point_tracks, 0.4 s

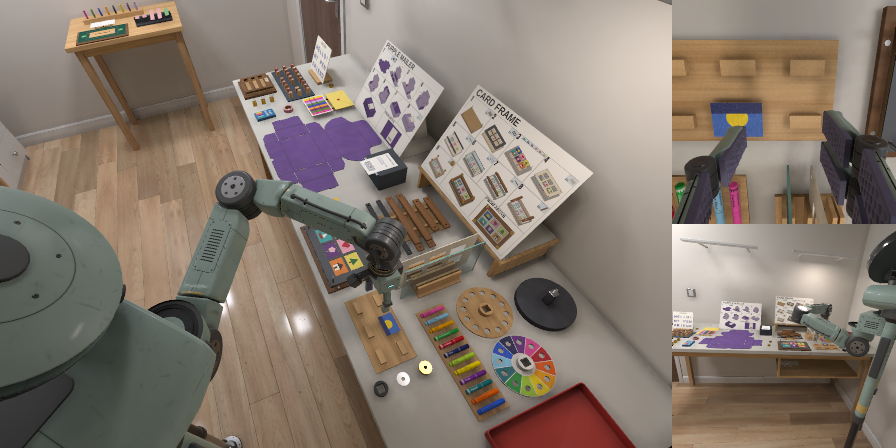R 112 185 918, 4 63 78, -37 -72 59, 59. Base. Camera 920, -4 -63 -77
0: (381.2, 270.3, 0.825)
1: (385.2, 307.8, 0.895)
2: (371.7, 282.1, 0.942)
base: (0.000, 0.000, 0.000)

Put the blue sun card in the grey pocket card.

0: (393.3, 292.7, 0.817)
1: (396.6, 328.9, 0.886)
2: (382.5, 301.9, 0.934)
